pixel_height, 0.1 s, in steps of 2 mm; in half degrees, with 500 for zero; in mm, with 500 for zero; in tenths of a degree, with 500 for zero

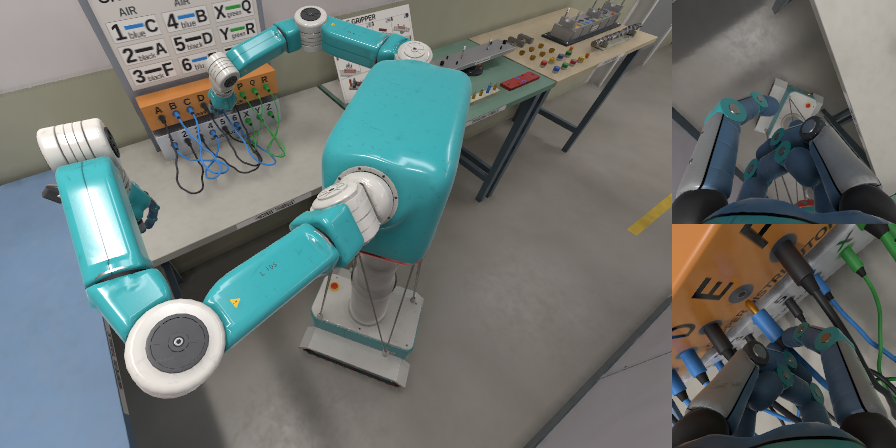R -364 604 956, -30 84 45, 48 54 -69, 0, tips 0 18 95, 7 0 121, 0 -16 67, -9 0 121. L -360 481 369, -15 98 14, -75 -21 63, 0, tips 0 -18 95, 15 0 123, 0 16 67, -15 0 123. Base. Camera 1597, 1 78 62, 100 -1 0

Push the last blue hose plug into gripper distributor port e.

R222110497499500499500t500506489i487500492m500500509r514500492 L138228558t500494490i500500500m500500509r500500500 B500500500
